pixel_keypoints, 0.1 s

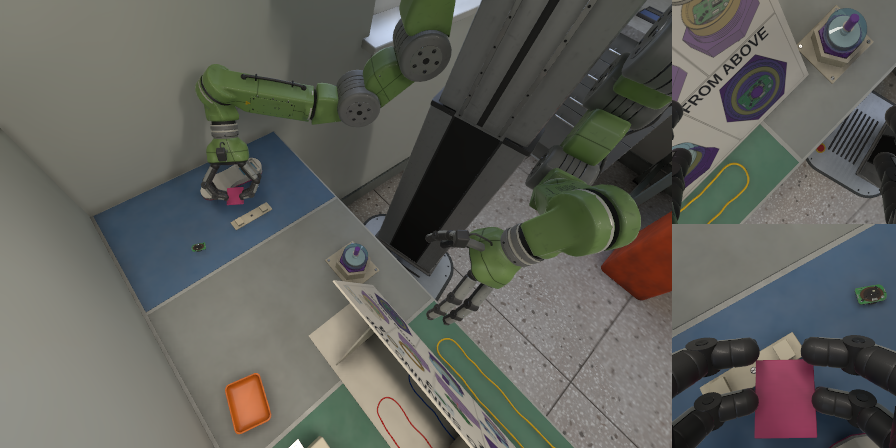R -247 -59 809, 3 93 36, -98 9 -15, 23, tips 18 -21 129, 18 18 128, -18 25 130, -18 -25 130. L 190 95 605, -48 40 78, 13 -85 51, 126, tips 18 74 147, 18 -74 147, -18 -74 147, -18 74 147. Base. Camera 1553, 9 -52 -85

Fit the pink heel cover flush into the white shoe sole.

R395382508405456503391455508t500500500i500500500m500493497r500507497 L659545500 B500500500
